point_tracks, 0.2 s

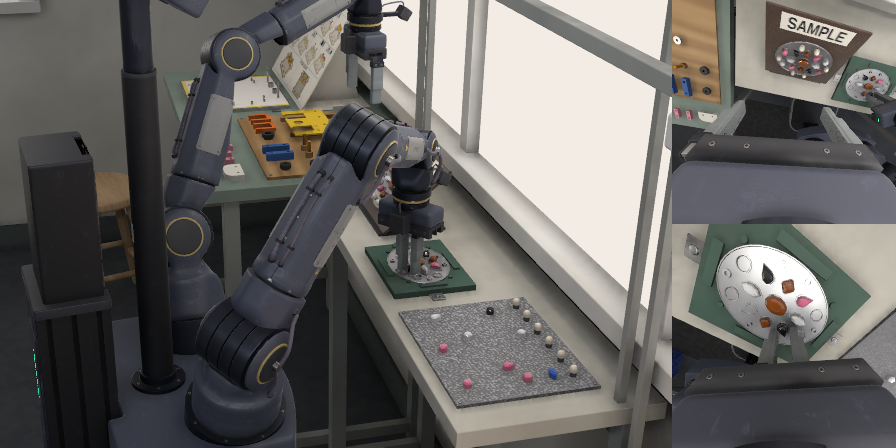R 132 73 1871, 0 91 41, 79 26 -56, 16. L 55 -269 2060, -1 91 41, 37 38 -85, 110. Base. Camera 857, 1 -91 -41
0: (410.2, 202.3, 1.822)
1: (399.7, 260.7, 1.881)
2: (416.3, 266.2, 1.861)
10: (363.8, 28.2, 2.011)
11: (375.8, 97.0, 2.004)
12: (350.2, 79.3, 2.115)
base: (0.000, 0.000, 0.000)

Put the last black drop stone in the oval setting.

0: (410.2, 199.7, 1.819)
1: (397.4, 257.5, 1.881)
2: (418.7, 264.6, 1.855)
10: (363.9, 28.2, 2.010)
11: (375.9, 97.1, 2.004)
12: (350.2, 79.2, 2.115)
